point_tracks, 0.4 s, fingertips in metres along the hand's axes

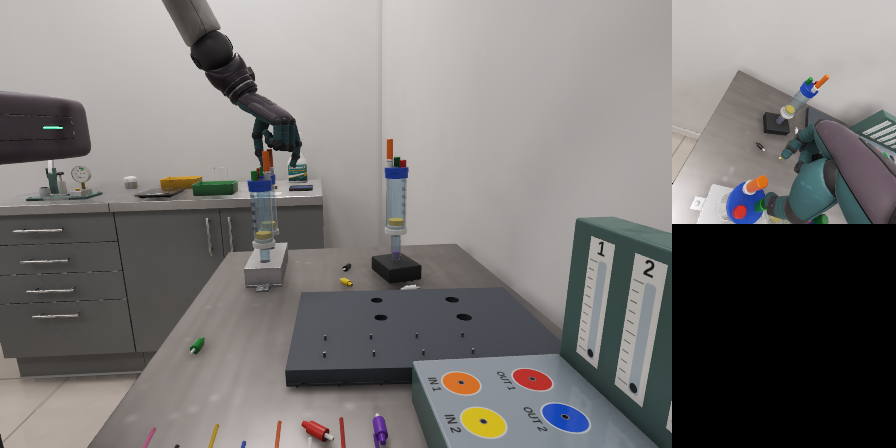R -118 -130 801, 1 95 32, 98 4 -18, 30, tips 15 16 124, 15 77 126, 6 44 74, -10 40 66, -22 39 60. Base. Camera 290, -3 -97 -23
0: (273.7, 97.8, 0.763)
1: (265.9, 159.2, 0.806)
2: (289.1, 159.6, 0.797)
3 thumb: (0.015, 0.016, 0.124)
4 index: (0.015, 0.077, 0.126)
5 middle: (0.006, 0.044, 0.074)
6 ring: (-0.010, 0.040, 0.066)
7 little: (-0.022, 0.039, 0.060)
base: (0.000, 0.000, 0.000)

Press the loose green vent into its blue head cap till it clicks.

0: (272.6, 98.0, 0.763)
1: (265.8, 159.7, 0.805)
2: (289.2, 159.6, 0.796)
3 thumb: (0.016, 0.016, 0.126)
5 middle: (0.006, 0.043, 0.074)
7 little: (-0.021, 0.039, 0.060)
